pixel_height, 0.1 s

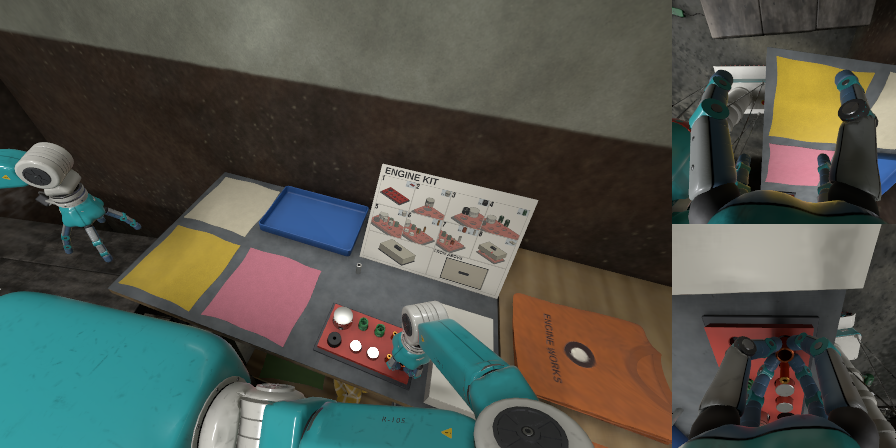R 182 742 258, 1 100 0, -92 1 -40, 15, tips 0 -12 123, 14 0 123, 0 16 122, -14 0 123. L -553 580 490, 0 100 0, -54 0 84, 126, tips 0 73 123, 73 0 123, 0 -73 123, -73 0 123. Base. Camera 782, 2 72 69, 100 -3 0

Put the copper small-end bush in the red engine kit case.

R403362038500500500485t500507496i487500493m500489495r514500493 L103236203
